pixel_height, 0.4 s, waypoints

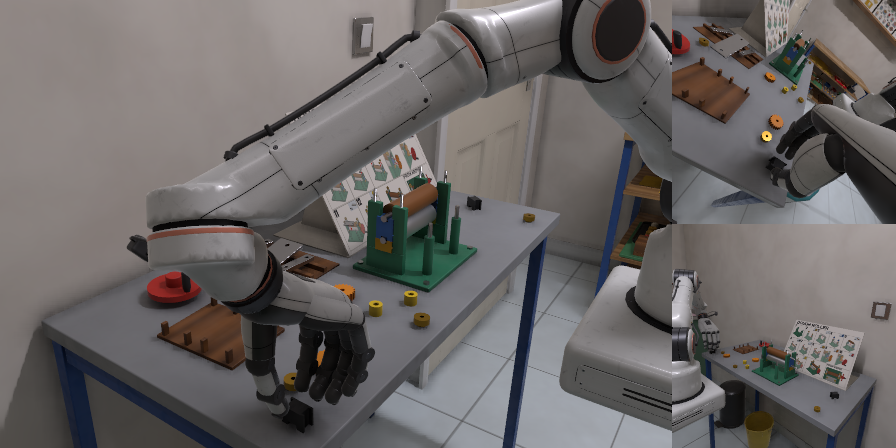R -48 450 576, 0 100 -1, 61 0 79, 28, tips 21 42 177, 30 91 178, 6 91 178, -18 92 173, -39 95 155. Base. Camera 496, 0 38 93, 100 -1 0

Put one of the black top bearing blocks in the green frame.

R293399032500500501490t500505500i500495500m500494500r500493500l500495500
